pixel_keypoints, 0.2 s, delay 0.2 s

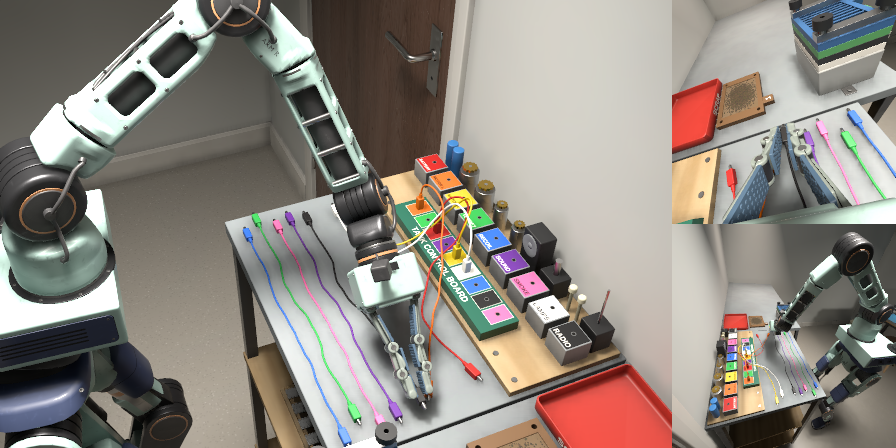R 116 230 1171, 29 95 -12, -94 26 -21, 11. Base. Camera 1009, 0 -74 -67

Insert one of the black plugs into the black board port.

R564573457591692472577697478
